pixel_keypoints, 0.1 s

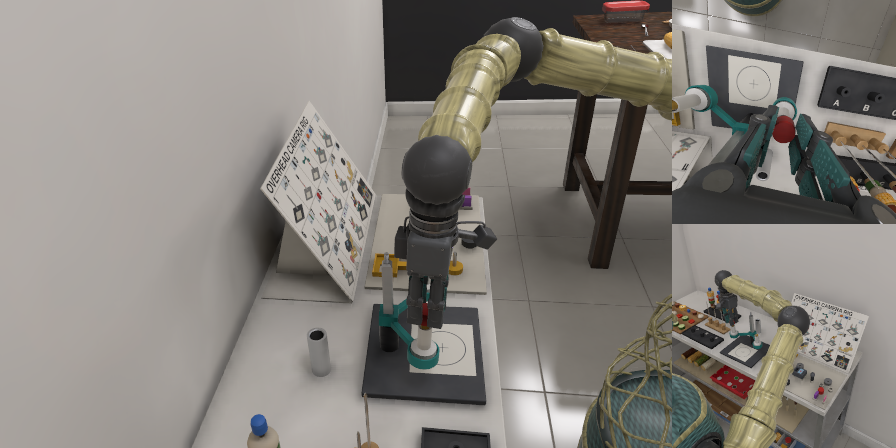R 135 123 826, 4 83 56, -28 55 -79, 26. Camera 1529, -8 -83 -55

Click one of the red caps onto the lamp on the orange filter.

R594529511591615503587638513
